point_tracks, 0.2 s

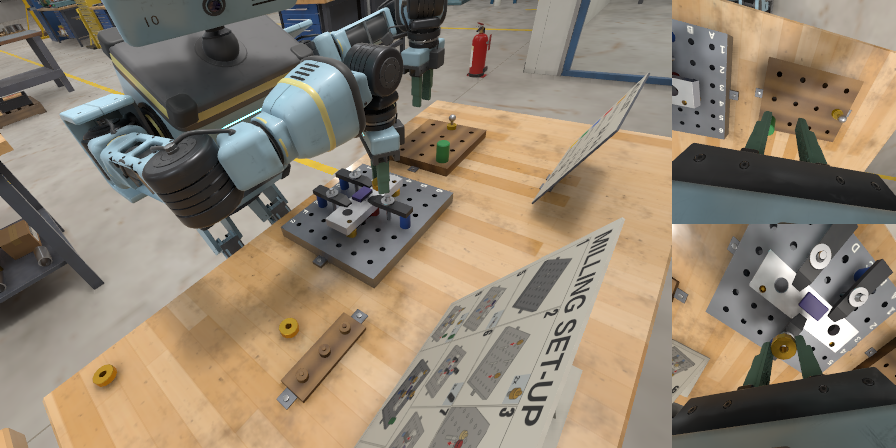R 87 -83 652, 15 74 66, -17 -64 75, 32. L 211 -310 826, 14 74 66, 65 -57 50, 34. Base. Camera 508, -15 -74 -65
0: (375.5, 122.5, 0.573)
1: (383.4, 187.9, 0.632)
2: (376.2, 173.4, 0.672)
10: (422.5, 43.9, 0.746)
11: (426.5, 92.9, 0.839)
12: (414.9, 101.4, 0.812)
base: (0.000, 0.000, 0.000)

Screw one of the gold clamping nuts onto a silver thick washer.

0: (381.8, 126.1, 0.582)
1: (388.8, 188.6, 0.645)
2: (382.8, 177.3, 0.676)
10: (422.4, 43.9, 0.746)
11: (426.4, 92.9, 0.839)
12: (414.8, 101.4, 0.812)
